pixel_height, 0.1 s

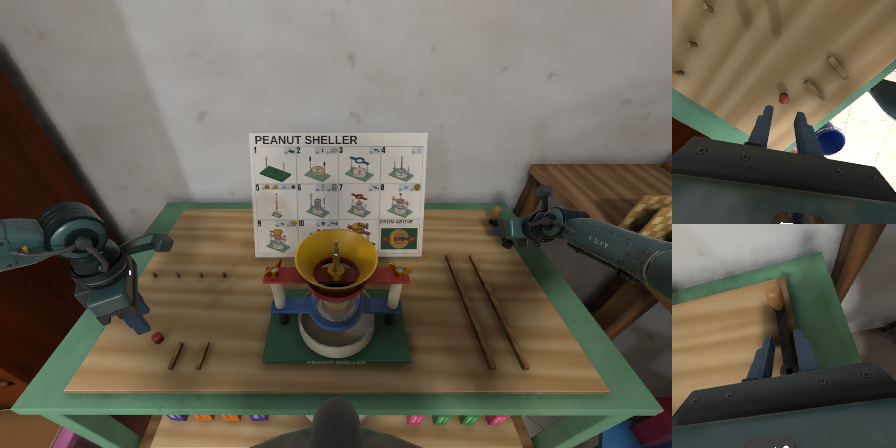R 453 516 586, 0 71 71, 100 0 1, 28. L -347 461 288, 0 100 0, 48 0 -88, 31. Base. Head 0 40. Camera 551, 0 64 77, 100 0 0

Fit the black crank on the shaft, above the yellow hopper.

R502230030500500500500 L140317090 B500500500 E500500
